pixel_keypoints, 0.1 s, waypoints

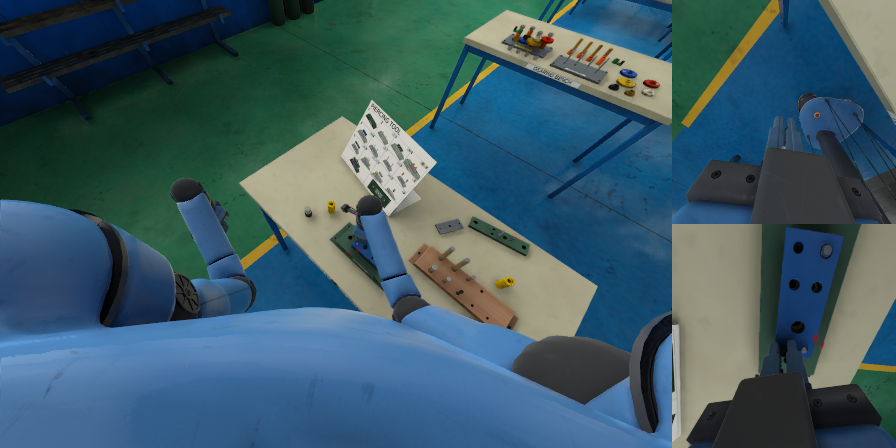R 102 54 876, 0 47 88, -48 78 -41, 12. L -414 15 820, 0 47 88, 98 16 -8, 5. Base. Camera 875, 0 -47 -88

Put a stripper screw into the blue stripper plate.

R528498500527517496523522504 L370479499391505499383504500 B500501500
